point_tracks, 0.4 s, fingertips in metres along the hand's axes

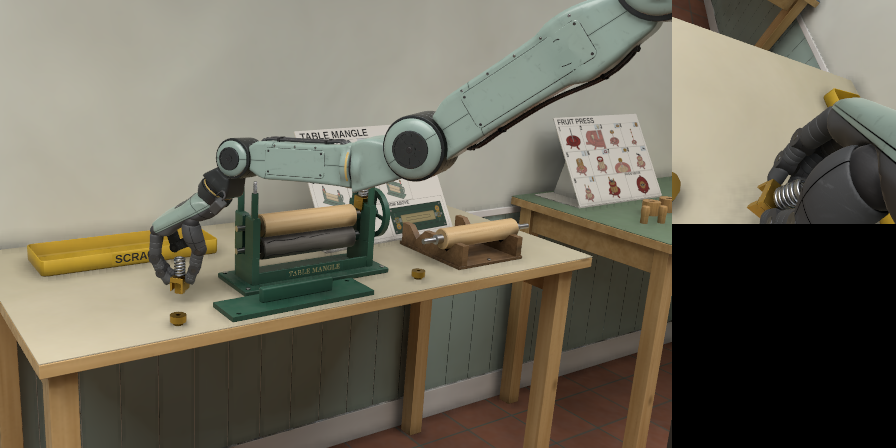R -293 94 1470, -1 93 37, -98 -8 19, 20, tips 20 37 148, 31 76 150, 8 76 149, -13 51 67. Base. Camera 558, 5 -96 -27
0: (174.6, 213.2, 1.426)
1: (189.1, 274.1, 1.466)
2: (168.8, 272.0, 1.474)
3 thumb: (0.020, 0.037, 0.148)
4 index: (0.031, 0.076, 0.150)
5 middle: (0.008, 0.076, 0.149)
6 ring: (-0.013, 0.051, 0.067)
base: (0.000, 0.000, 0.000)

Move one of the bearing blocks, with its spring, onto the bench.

0: (175.1, 213.3, 1.427)
1: (185.7, 273.8, 1.469)
2: (172.9, 272.5, 1.474)
3 thumb: (0.021, 0.051, 0.144)
4 index: (0.030, 0.070, 0.148)
5 middle: (0.008, 0.069, 0.147)
